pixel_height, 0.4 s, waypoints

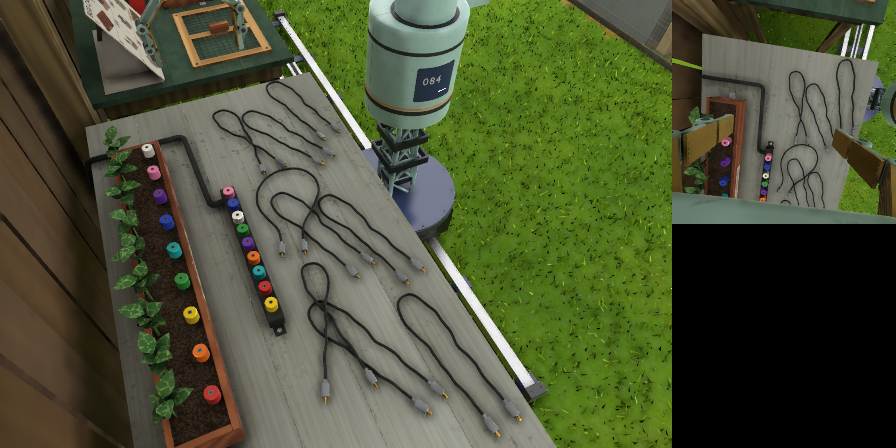R -318 643 1010, 0 100 0, 92 0 40, 176. Camera 930, 0 79 62, 100 0 0

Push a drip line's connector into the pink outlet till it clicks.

R209090187500500500500
